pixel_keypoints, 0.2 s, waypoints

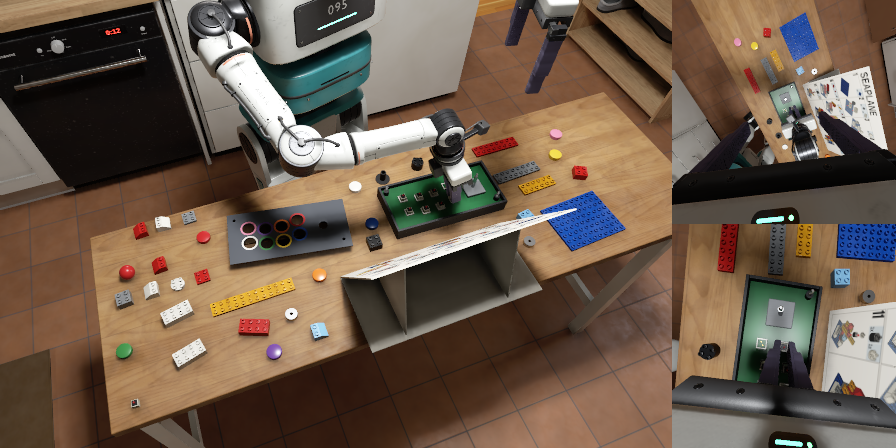R 290 -73 1245, 25 47 84, 31 79 -53, 13. L 356 -309 964, 1 55 83, 8 83 -55, 128. Base. Camera 1046, -1 -55 -83

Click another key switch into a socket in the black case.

R613413499614450497618459502 L705172500 B500500500
